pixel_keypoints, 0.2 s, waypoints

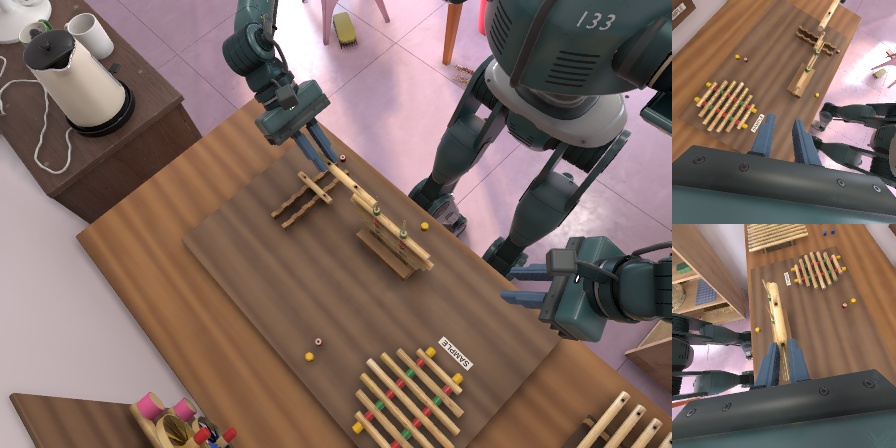R -18 -107 770, 54 74 41, -73 65 -21, 13. L 239 81 604, -42 10 90, 48 -82 31, 25. Base. Camera 1721, -10 -41 -91

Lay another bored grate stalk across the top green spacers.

R473319476519405475510416479 L764594500 B500500500
